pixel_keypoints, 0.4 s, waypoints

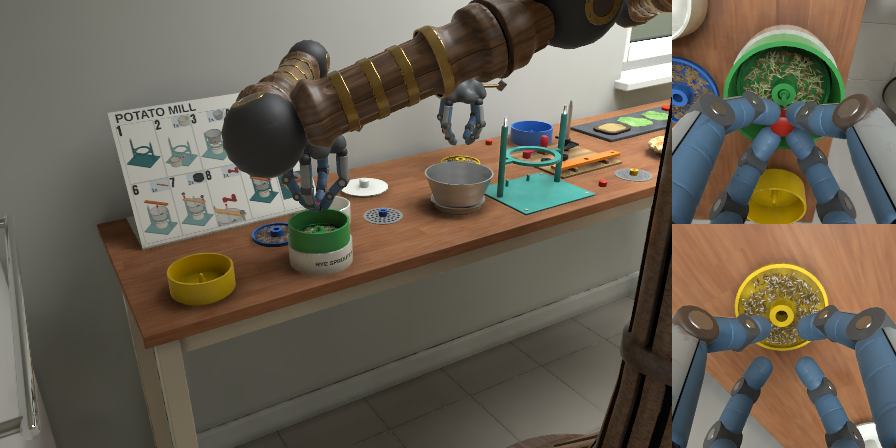R 356 -251 1815, 4 91 42, -73 31 -61, 39, tips 0 -29 179, 29 0 179, 0 29 179, -29 0 179. L -40 -47 1301, 4 91 42, 97 7 -25, 15, tips 0 16 178, 18 0 178, 0 -18 178, -16 0 178. Base. Camera 642, -4 -91 -42

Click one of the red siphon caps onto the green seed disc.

R624307500627366499617372502t500500499i500500499m500500500r500500500 L478383501485466502476466499t500489494i483500491m500516491r517500490 B500500500
